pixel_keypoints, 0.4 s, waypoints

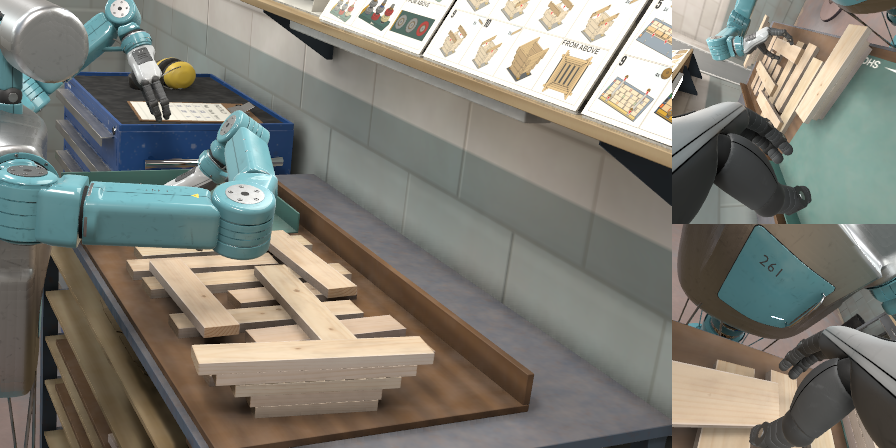R -279 30 1795, -9 94 31, -99 -11 3, 69, tips 15 5 124, 21 89 126, 4 89 125. L -380 -237 2196, 22 87 43, -42 -31 85, 40, tips 15 -19 124, 21 -74 125, 4 -75 125. Base. Camera 696, 10 -95 -31

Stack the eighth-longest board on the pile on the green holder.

R363458440382560453334565430t500500500i500500500m500500500 L305253500318328501325338499t500500500i500500500m500500500 B500500500
